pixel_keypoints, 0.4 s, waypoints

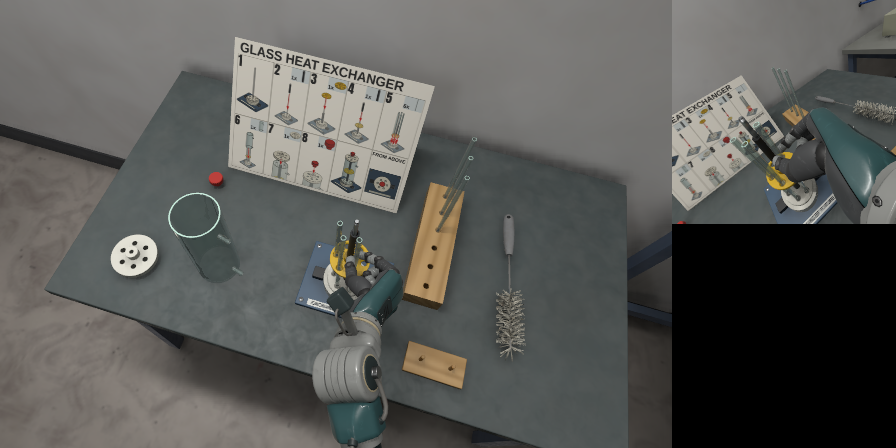R 39 60 756, -36 -46 81, 92 -33 21, 0, tips 15 35 124, 16 55 126, 6 45 64, -10 42 56, -22 41 51. Base. Camera 918, 4 -46 -89

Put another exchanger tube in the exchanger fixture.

R554617509516556508527550508t501510496i502489496m500500500r500500500l500500500 B500500500
